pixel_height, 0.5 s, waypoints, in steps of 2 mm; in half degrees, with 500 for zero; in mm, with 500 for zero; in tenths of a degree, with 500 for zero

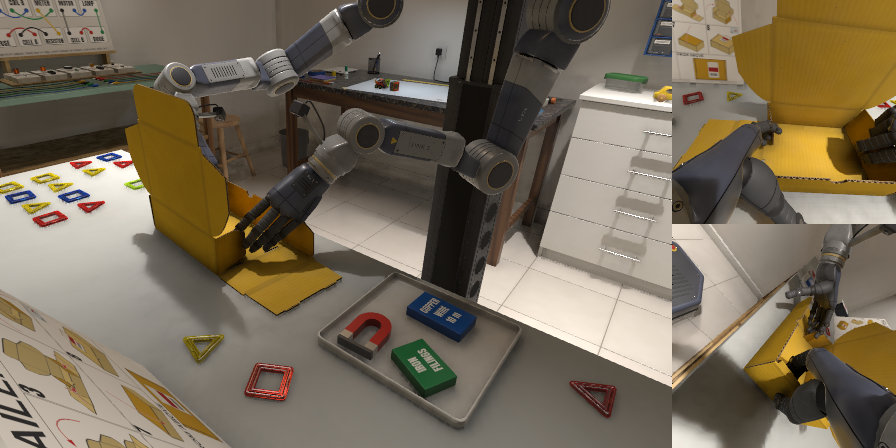R -280 372 797, -24 95 -21, 76 5 -65, 13, tips 16 40 123, 24 69 125, 6 67 124, -10 43 58, -22 41 53. L -123 363 702, -53 77 36, 44 -12 89, 96, tips 15 23 118, 27 -118 116, 1 -122 116, -13 -117 116, -27 -110 98. Base. Camera 1209, 1 47 88, 100 -3 0

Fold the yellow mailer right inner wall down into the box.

R193198418500500500487t501524489i498484495m499487495r500500499l500501499 L262217423t500499499i483498498m509508505r500500500l499497498 B500500500
